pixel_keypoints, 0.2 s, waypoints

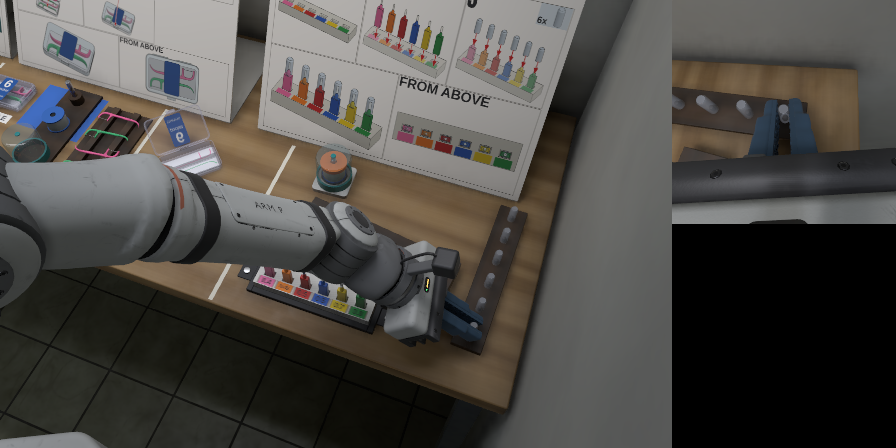R 167 127 754, 74 48 47, -21 83 -52, 9. Base. Camera 741, -3 -54 -84

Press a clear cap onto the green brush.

R564573473632627473631650478 B500500500
